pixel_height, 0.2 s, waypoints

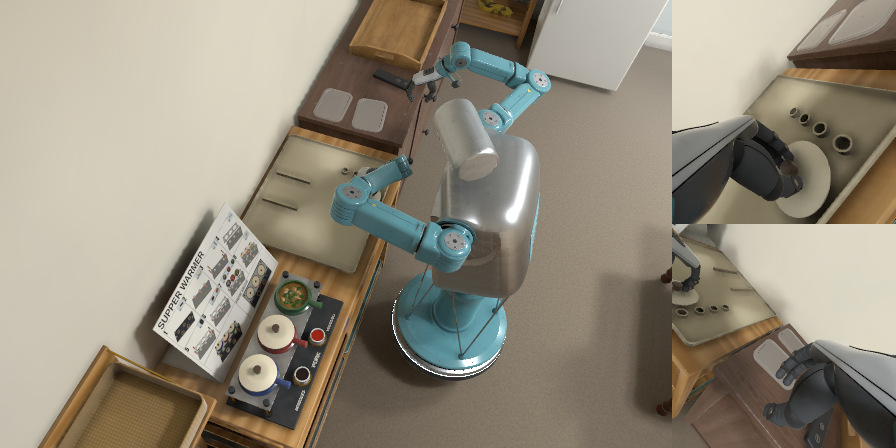R 341 1401 1514, 0 100 0, -98 0 17, 37, tips 15 21 124, 24 73 125, 7 73 125. L 153 1538 1199, 0 100 0, 87 0 -49, 21, tips 15 -25 125, 21 -62 126, 4 -61 126. Base. Camera 1579, 2 82 57, 100 -3 0

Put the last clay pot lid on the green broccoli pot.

R419097178500500500501t500500500i500500500m500500500 L366189041500500500479t500494500i500506500m500506500
